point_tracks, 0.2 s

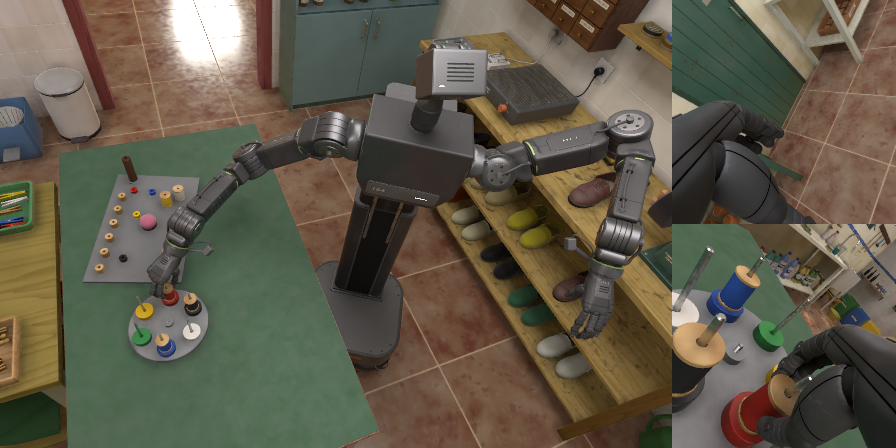R -458 179 1165, -20 69 69, -49 54 -68, 27, tips 12 19 104, 20 59 105, 5 59 105, -8 36 47, -18 35 43. L 533 202 968, -12 59 79, 18 -78 61, 81, tips 13 10 103, 18 -89 104, 3 -90 105, -11 -90 102, -24 -88 86. Base. Camera 1156, 12 -60 -79
0: (162.9, 260.7, 1.082)
1: (173.0, 283.2, 1.181)
2: (159.9, 294.3, 1.149)
3: (0.012, 0.019, 0.104)
4: (0.020, 0.059, 0.105)
5: (0.005, 0.059, 0.105)
6: (-0.008, 0.036, 0.047)
7: (-0.018, 0.035, 0.043)
10: (604.0, 287.4, 0.873)
11: (567.5, 293.1, 0.999)
12: (574.5, 333.3, 0.938)
13: (0.013, 0.010, 0.103)
14: (0.018, -0.089, 0.104)
15: (0.003, -0.090, 0.105)
16: (-0.011, -0.090, 0.102)
17: (-0.024, -0.088, 0.086)
base: (0.000, 0.000, 0.000)

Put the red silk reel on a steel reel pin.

0: (163.0, 260.7, 1.082)
1: (173.1, 283.1, 1.181)
2: (159.8, 294.4, 1.148)
3: (0.013, 0.019, 0.104)
4: (0.021, 0.060, 0.105)
6: (-0.008, 0.035, 0.048)
7: (-0.018, 0.034, 0.043)
